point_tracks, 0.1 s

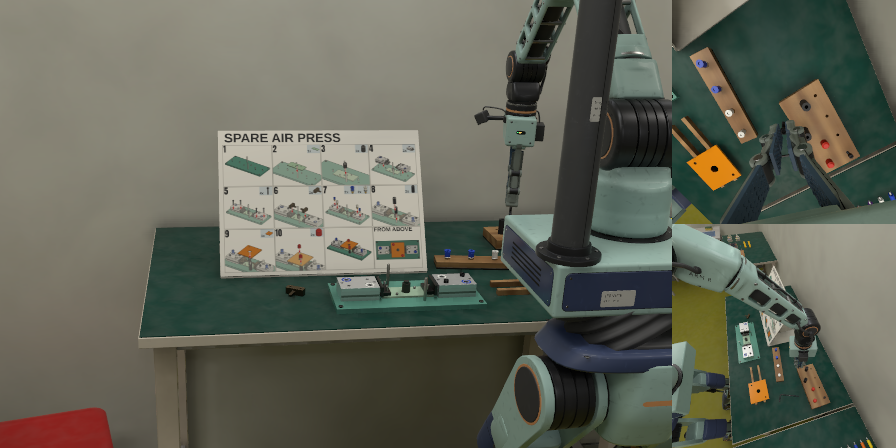R 382 -60 1808, -3 94 33, 13 -33 94, 8. Base. Camera 649, 3 -94 -33
0: (516.7, 141.5, 1.768)
1: (511.6, 197.4, 1.795)
2: (510.7, 193.5, 1.821)
base: (0.000, 0.000, 0.000)

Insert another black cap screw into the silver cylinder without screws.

0: (503.3, 144.8, 1.734)
1: (499.7, 201.2, 1.765)
2: (496.1, 198.4, 1.783)
